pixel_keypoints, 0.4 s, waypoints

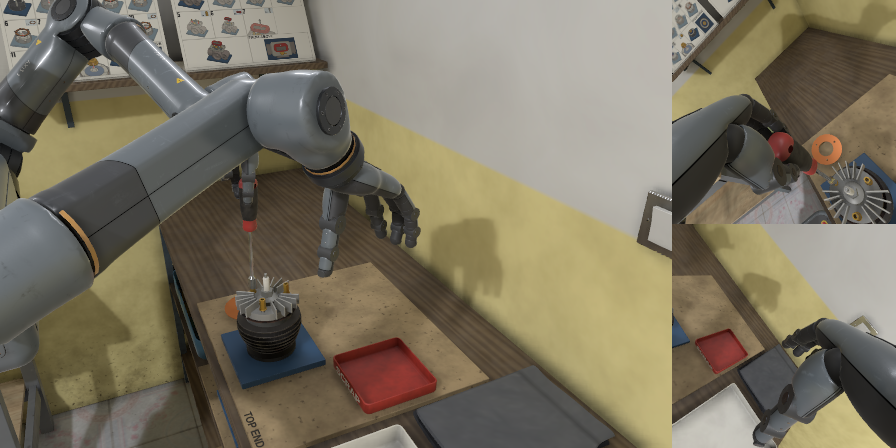R 29 30 681, 1 90 44, 68 -33 66, 96, tips 17 -13 122, 29 106 123, 6 107 125, -18 107 121. L -165 -55 1013, 1 90 43, 32 40 -86, 23, tips 17 -27 123, 26 -70 125, 6 -63 123, -14 -43 57. Base. Camera 738, -2 -90 -43

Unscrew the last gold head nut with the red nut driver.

R522395500t500500500i500500500m500500500r500500500 L404359502411458508408450495t503486496i499512497m500502500r500500500 B500500500
